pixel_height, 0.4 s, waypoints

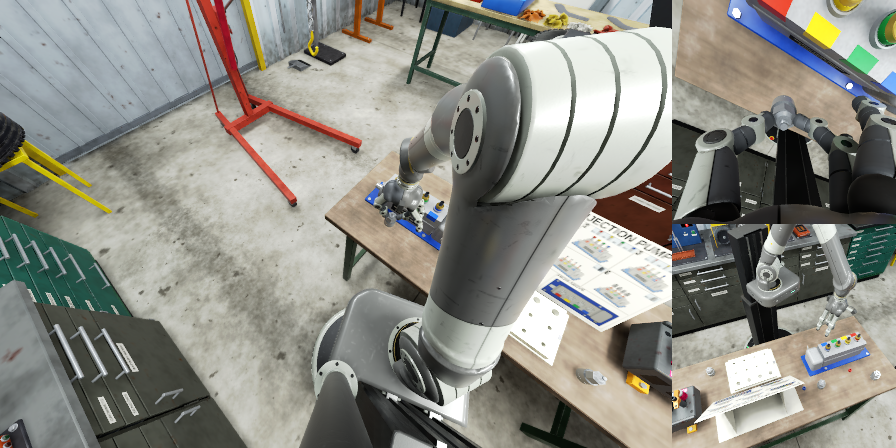R 199 669 411, 0 100 1, 97 0 -26, 24, tips 0 -25 175, 30 97 175, 0 22 177, -30 95 176. Base. Camera 819, 0 87 49, 100 0 0

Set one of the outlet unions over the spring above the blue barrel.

R402199231499437500481t500525489i500499501m500461480r500500500 B500500501
